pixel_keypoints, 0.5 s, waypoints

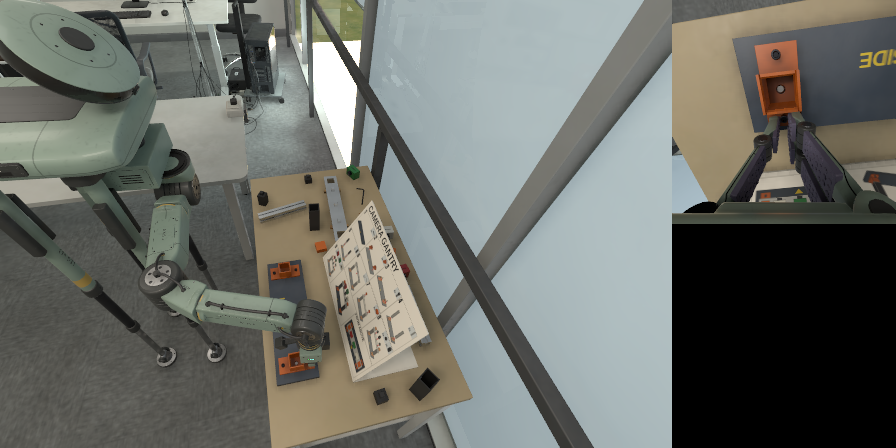R -67 368 869, -4 65 76, -8 -76 65, 9. Base. Camera 939, 4 -65 -76

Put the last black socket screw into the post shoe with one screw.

R473677496472704502477696492 B499499500
